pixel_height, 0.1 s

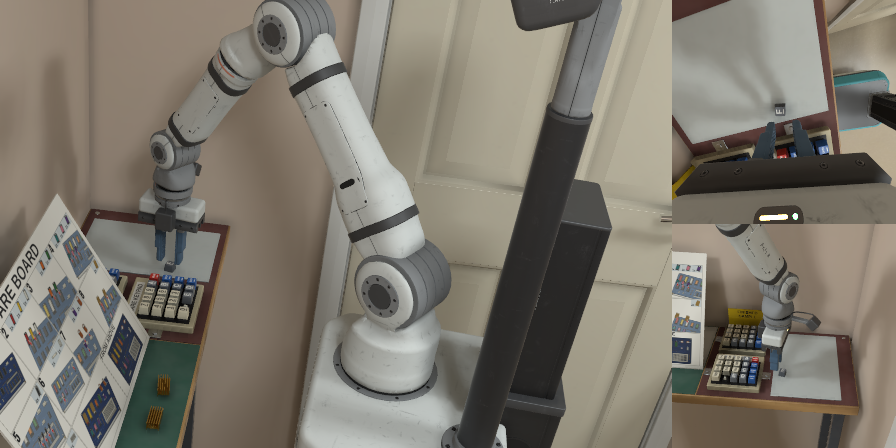R -188 932 1403, 0 100 -1, 98 0 -20, 24. Base. Camera 977, 7 51 86, 99 -13 0

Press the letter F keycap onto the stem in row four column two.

R170254034501504500500 B500500500
